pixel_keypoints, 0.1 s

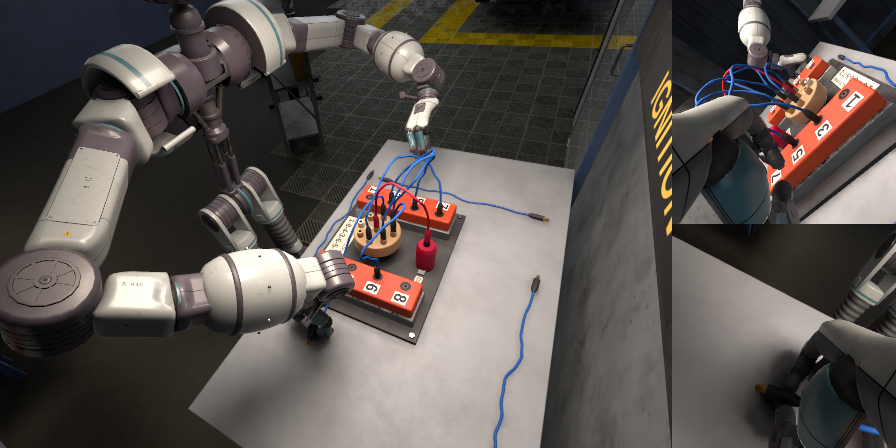R -49 277 875, 28 80 53, -76 -15 63, 6, tips 24 39 133, 26 77 135, 9 54 92. L 279 -218 1081, 28 89 36, 52 -46 72, 6, tips 24 -39 133, 26 -77 135, 9 -54 93. Base. Camera 807, -14 -70 -70

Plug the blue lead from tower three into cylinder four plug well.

R465611500483659503478656497t500504500i500497500m500501499 L578341500587396497584398503t500500500i500500500m500500500 B500500500
